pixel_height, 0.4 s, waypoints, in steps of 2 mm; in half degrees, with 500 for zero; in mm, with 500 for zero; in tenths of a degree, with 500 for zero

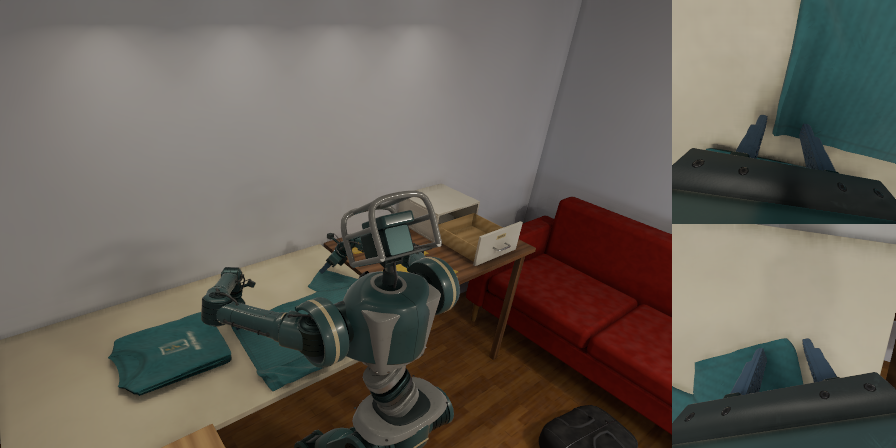R 4 1137 1753, -54 82 21, 38 1 92, 51. L -325 1141 1361, 0 100 1, 57 1 -82, 46. Base. Camera 1944, 2 46 89, 100 -5 0

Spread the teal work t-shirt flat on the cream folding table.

R324268399 L234323398 B500500500
